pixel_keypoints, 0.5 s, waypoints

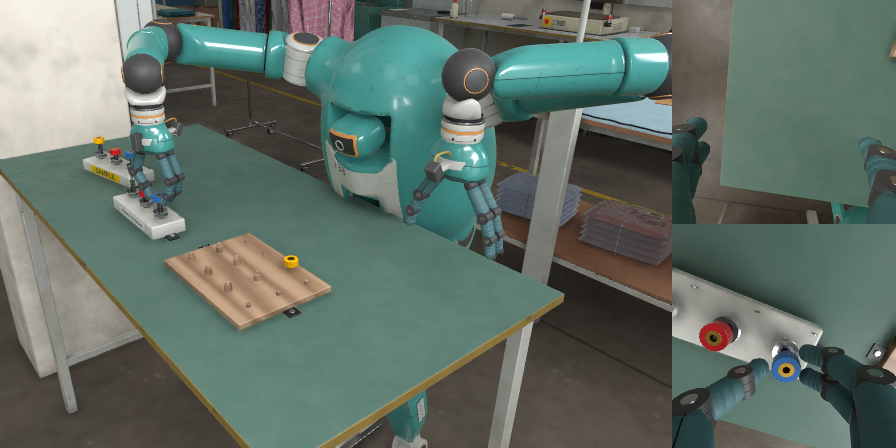R -352 -59 1156, -2 90 43, 90 20 -38, 26, tips 0 -22 145, 12 21 147, -12 21 147. L 175 11 893, -2 90 43, -74 -30 60, 126, tips 0 75 145, 12 -74 147, -12 -74 147. Camera 531, 2 -90 -43

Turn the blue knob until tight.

R315367498310460478334451519t500500500i500500500m500499500 L621398500
